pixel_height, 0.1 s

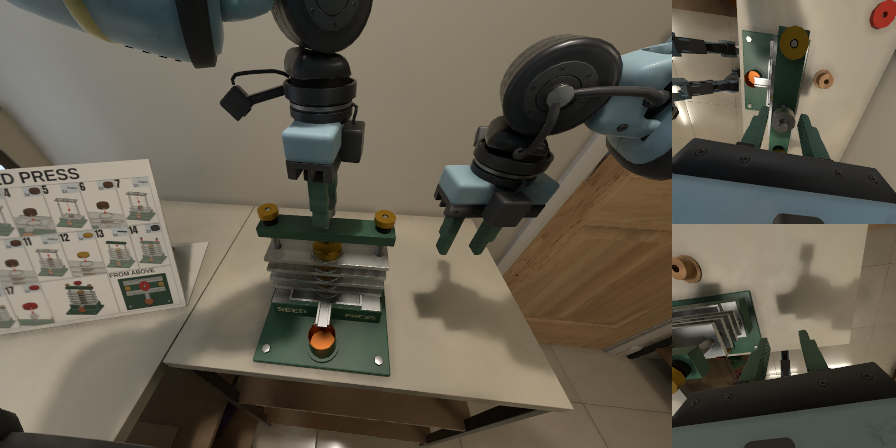R 188 250 230, 0 100 0, 100 0 1, 41. L -15 192 249, 0 100 0, 20 0 98, 41. Base. Head 5 42. Camera 451, 0 67 74, 100 0 0

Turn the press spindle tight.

R460244200 L324206259500489500500 B500500500
